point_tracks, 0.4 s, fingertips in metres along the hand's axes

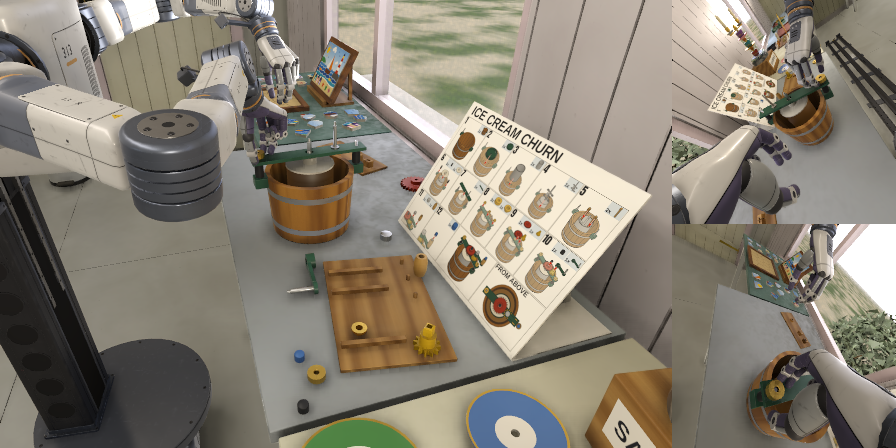R -155 -146 930, 0 85 53, 32 -50 80, 39, tips 15 20 124, 24 74 126, 6 74 125, -10 41 65, -22 39 59. L -147 -321 1128, 0 85 53, -61 -42 67, 35, tips 15 -22 125, 24 -72 126, 6 -71 125, -10 -40 66, -21 -39 60. Base. Camera 1341, 0 -85 -53
0: (254.3, 93.7, 0.866)
1: (253.1, 157.5, 0.906)
2: (266.3, 146.6, 0.954)
3 thumb: (0.015, 0.020, 0.124)
4 index: (0.024, 0.074, 0.126)
5 middle: (0.006, 0.074, 0.125)
6 ring: (-0.010, 0.041, 0.065)
7 little: (-0.022, 0.039, 0.059)
10: (272.8, 43.6, 1.064)
11: (270.7, 91.9, 1.147)
12: (282.1, 97.0, 1.110)
13 thumb: (0.015, -0.022, 0.125)
14 index: (0.024, -0.072, 0.126)
15 middle: (0.006, -0.071, 0.125)
16 ring: (-0.010, -0.040, 0.066)
17 little: (-0.021, -0.039, 0.060)
base: (0.000, 0.000, 0.000)

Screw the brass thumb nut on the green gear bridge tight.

0: (252.9, 81.6, 0.854)
1: (255.5, 147.1, 0.893)
2: (261.8, 136.0, 0.943)
3 thumb: (0.015, 0.019, 0.125)
6 ring: (-0.010, 0.041, 0.066)
10: (272.8, 43.6, 1.064)
11: (270.7, 91.9, 1.146)
12: (282.0, 97.0, 1.110)
14 index: (0.024, -0.071, 0.126)
